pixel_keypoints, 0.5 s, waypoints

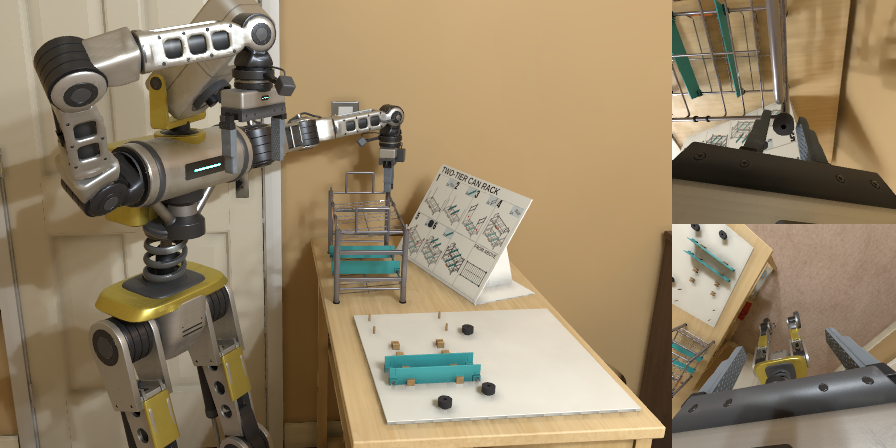R -137 -110 1194, -1 95 31, -56 25 -79, 110. L 156 -111 2077, -1 96 27, 22 -26 94, 36. Base. Camera 742, 1 -95 -31

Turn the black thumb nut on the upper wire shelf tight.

L552383500553442491550444509 B500500500
